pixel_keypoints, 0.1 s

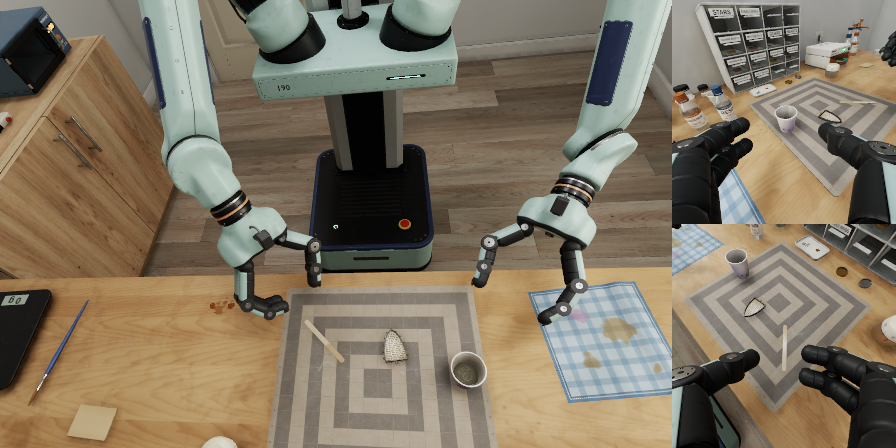R -71 126 686, 48 79 38, -75 60 -28, 49, tips 0 -42 169, 15 29 160, -15 29 160. L 292 115 639, -51 86 -3, -77 -44 46, 89, tips 0 57 177, 15 -54 178, -15 -54 178. Camera 744, -14 -57 -81

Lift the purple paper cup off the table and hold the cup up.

R431548505477606518452637523t500510489i500495500m500495500 L703537510634601519700659518t500500500i500499500m500499500
